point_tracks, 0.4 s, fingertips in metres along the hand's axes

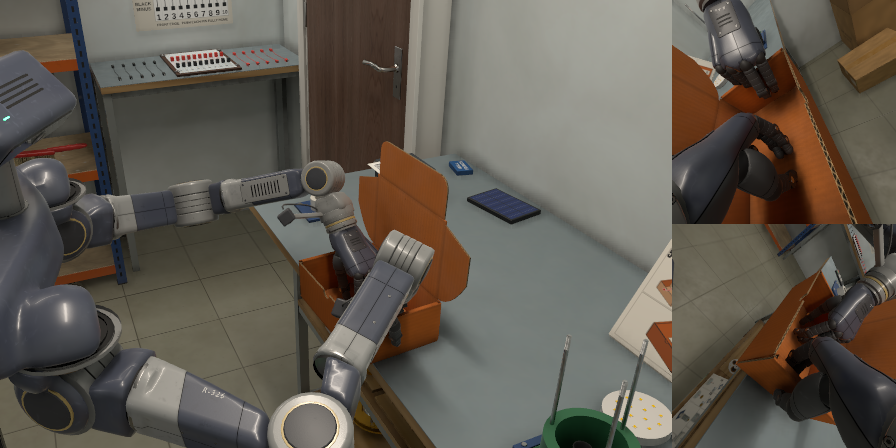R 92 189 1111, 31 82 49, -46 -32 83, 5, tips 14 37 123, 23 58 123, 6 57 122, -10 43 53, -22 42 51. L 32 145 1241, 0 88 47, -59 -38 71, 21, tips 15 -30 124, 24 -65 125, 6 -67 125, -10 -40 66, -22 -39 59. Base. Camera 727, 0 -88 -47
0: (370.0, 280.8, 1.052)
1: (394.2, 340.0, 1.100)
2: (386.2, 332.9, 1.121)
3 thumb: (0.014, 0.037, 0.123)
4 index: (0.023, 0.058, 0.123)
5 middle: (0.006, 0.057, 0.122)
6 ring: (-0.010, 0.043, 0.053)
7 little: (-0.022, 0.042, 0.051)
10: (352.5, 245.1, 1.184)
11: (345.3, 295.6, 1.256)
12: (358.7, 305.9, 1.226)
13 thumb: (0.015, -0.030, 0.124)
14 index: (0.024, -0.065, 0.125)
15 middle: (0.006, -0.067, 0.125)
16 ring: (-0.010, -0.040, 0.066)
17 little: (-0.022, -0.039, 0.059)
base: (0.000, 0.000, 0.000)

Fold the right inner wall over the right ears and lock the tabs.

0: (371.7, 283.9, 1.054)
1: (394.1, 342.7, 1.104)
2: (387.7, 337.1, 1.121)
3 thumb: (0.017, 0.050, 0.118)
4 index: (0.022, 0.055, 0.122)
5 middle: (0.006, 0.056, 0.122)
6 ring: (-0.011, 0.043, 0.056)
10: (354.3, 240.2, 1.188)
11: (346.2, 290.8, 1.260)
12: (363.0, 302.1, 1.226)
13 thumb: (0.015, -0.023, 0.126)
14 index: (0.024, -0.067, 0.125)
15 middle: (0.006, -0.065, 0.126)
